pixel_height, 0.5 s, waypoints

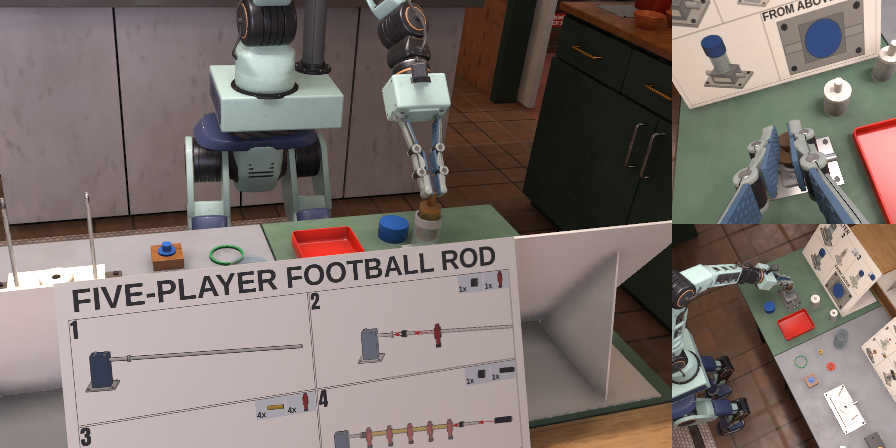R 195 524 1067, 20 72 -66, -96 1 -29, 12. Camera 686, 4 50 87, 100 -7 0

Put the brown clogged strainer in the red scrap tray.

R416146225500510500495
